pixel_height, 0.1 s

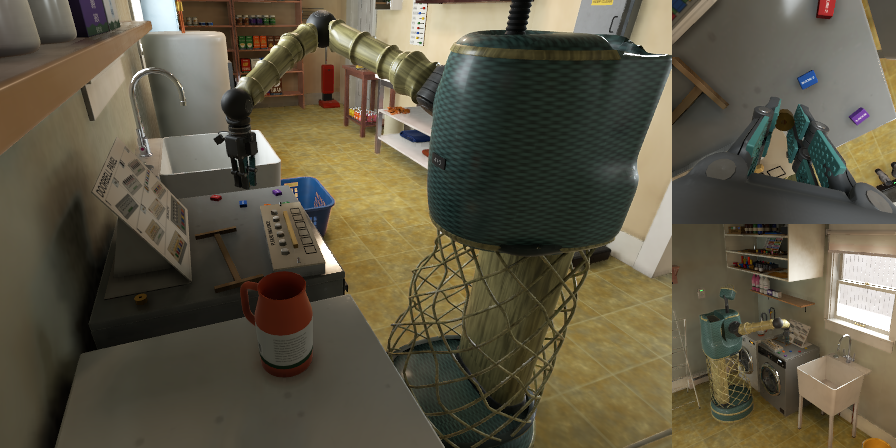R -277 462 1138, 0 100 1, 50 -1 86, 21. Base. Camera 573, 0 47 88, 100 -1 0

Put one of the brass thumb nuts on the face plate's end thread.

R255181111500461500479
